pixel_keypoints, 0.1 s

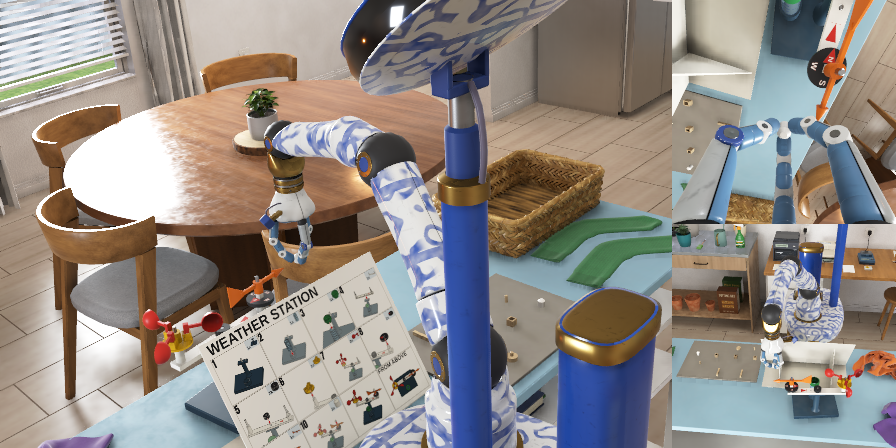R -78 64 1732, 9 90 42, -51 -31 80, 11, tips 0 -14 146, 12 7 146, -11 6 146. Base. Camera 1048, -10 -90 -43

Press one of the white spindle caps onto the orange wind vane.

R426471492437554495432548490t500506497i494496496m506496497 B500500500
